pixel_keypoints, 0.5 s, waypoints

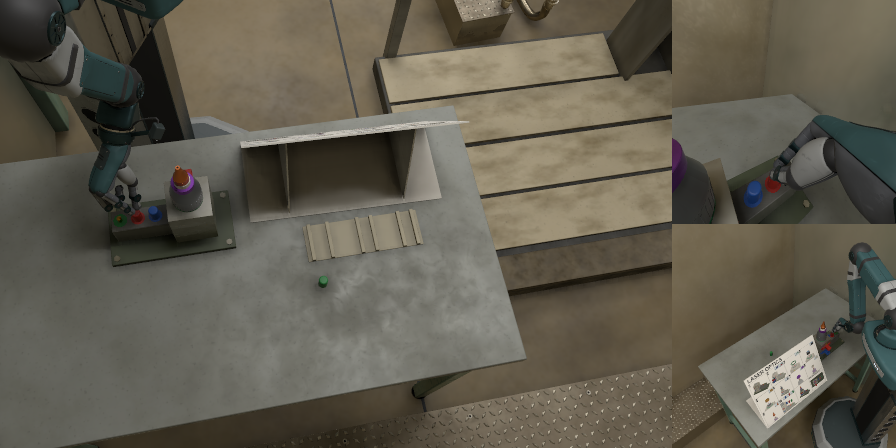R -390 -31 1242, 27 63 73, -70 65 -30, 0, tips 15 38 125, 17 52 126, 7 44 74. Base. Camera 1296, 8 -36 -93

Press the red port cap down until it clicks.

R264412506301471506293481506t503527489i505474487m500500497 B500500500
